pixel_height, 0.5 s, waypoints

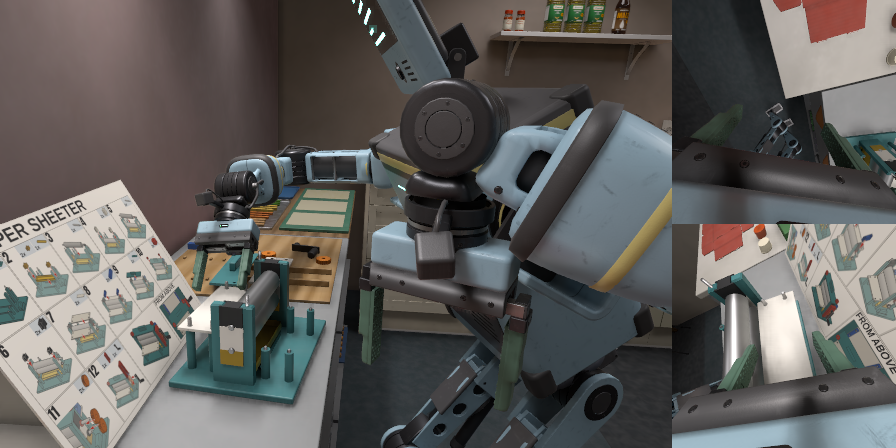R -201 346 797, -2 70 -72, -98 14 17, 76. L 93 232 362, 0 100 0, -85 1 52, 110. Base. Camera 471, 1 27 96, 100 -3 0

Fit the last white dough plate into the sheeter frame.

R223242190507499500512 L432368240 B500500500
